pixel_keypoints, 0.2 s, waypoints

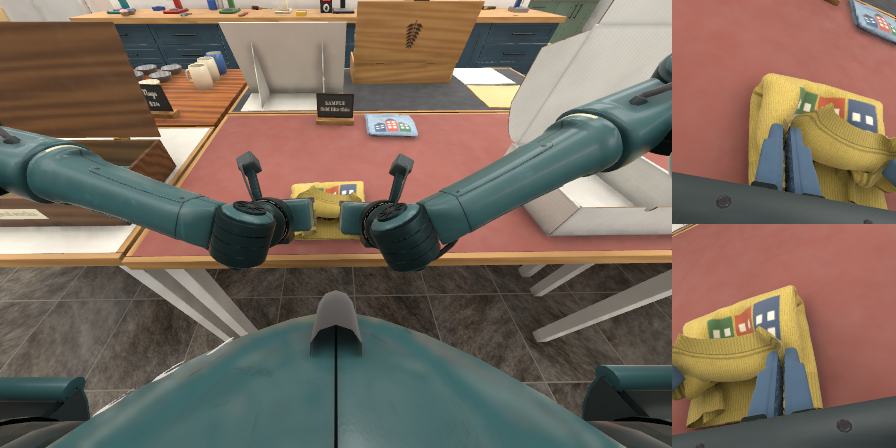R 49 -29 453, -13 -21 97, 99 5 14, 4. L -80 -37 455, 12 -24 96, 99 -5 -14, 5. Base. Head 0 49. Camera 381, 0 -66 -75

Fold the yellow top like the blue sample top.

R540529540518493523527493521 L440526537466489520457489518 B501500500
